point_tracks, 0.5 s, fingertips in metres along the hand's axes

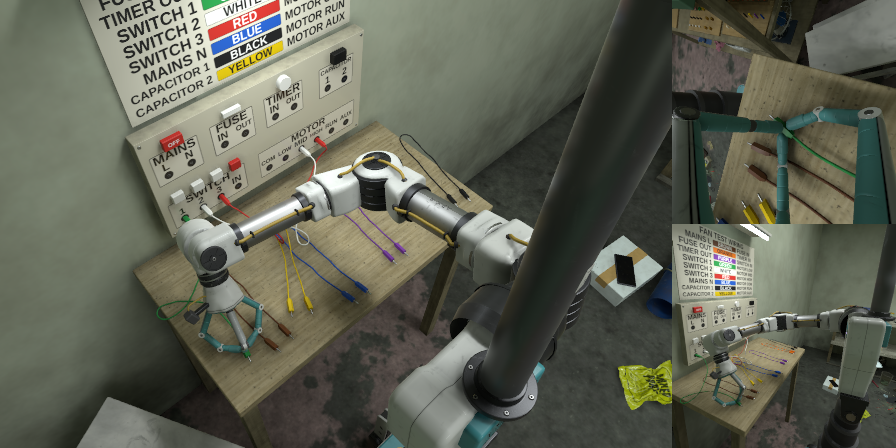R -191 289 1088, 24 88 41, -42 -29 86, 8, tips 0 -8 165, 10 4 167, -12 4 167. Base. Camera 1036, 1 -60 -80
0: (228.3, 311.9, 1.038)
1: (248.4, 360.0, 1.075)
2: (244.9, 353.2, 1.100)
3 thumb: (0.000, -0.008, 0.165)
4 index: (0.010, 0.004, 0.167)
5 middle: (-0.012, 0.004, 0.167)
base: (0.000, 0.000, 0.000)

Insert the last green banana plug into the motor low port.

0: (226.5, 306.3, 1.019)
1: (246.5, 354.5, 1.060)
2: (244.0, 349.7, 1.077)
3 thumb: (0.000, -0.003, 0.162)
4 index: (0.000, 0.000, 0.161)
5 middle: (0.000, 0.000, 0.161)
